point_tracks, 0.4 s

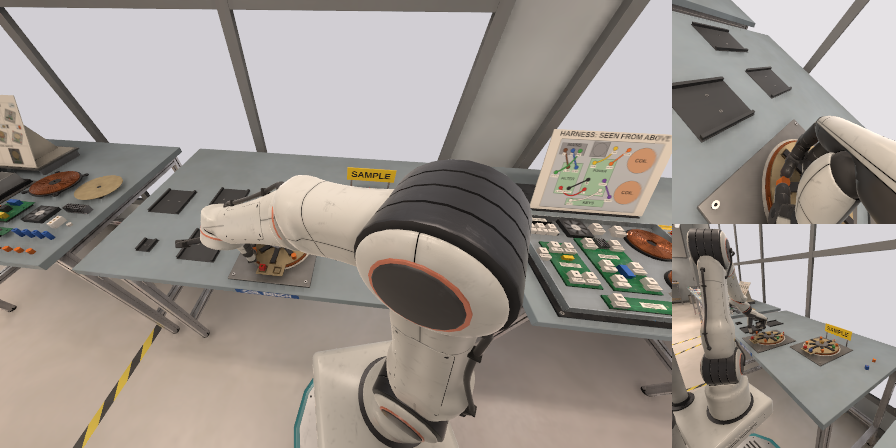R -261 87 727, 1 69 73, -15 -72 68, 1, tips 24 49 154, 26 80 156, 9 64 89, -15 60 80, -31 59 72. Base. Head -8 47. Camera 630, 0 -68 -73
0: (243.2, 224.5, 0.639)
1: (254.1, 252.3, 0.719)
2: (254.8, 247.1, 0.734)
3: (0.024, 0.049, 0.154)
4: (0.026, 0.080, 0.156)
5: (0.009, 0.064, 0.089)
6: (-0.015, 0.060, 0.080)
7: (-0.031, 0.059, 0.072)
base: (0.000, 0.000, 0.000)
head: (-0.140, 0.819)

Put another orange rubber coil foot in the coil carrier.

0: (244.0, 224.8, 0.640)
1: (254.6, 252.4, 0.721)
2: (255.2, 247.5, 0.734)
3: (0.026, 0.063, 0.148)
4: (0.029, 0.066, 0.149)
5: (0.009, 0.063, 0.090)
7: (-0.030, 0.059, 0.072)
head: (-0.138, 0.820)
